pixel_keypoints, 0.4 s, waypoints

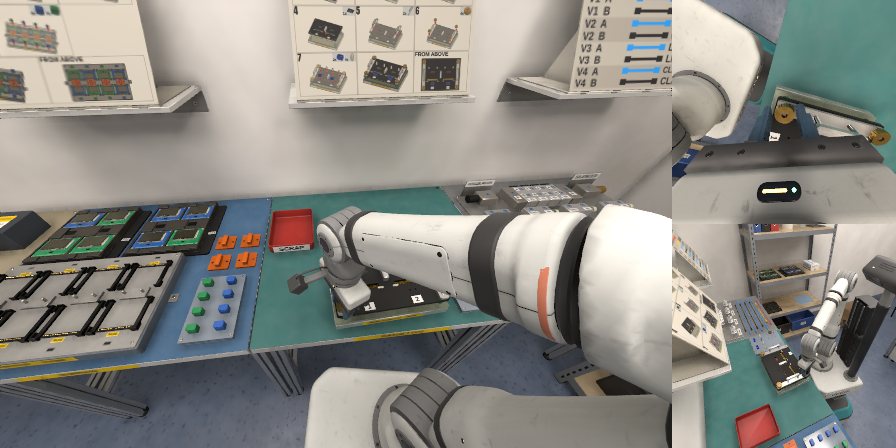R 14 179 493, 0 73 68, -51 -59 63, 34. Base. Camera 549, 0 -73 -68

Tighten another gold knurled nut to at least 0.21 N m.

R507572498510621529501617469 B501500500
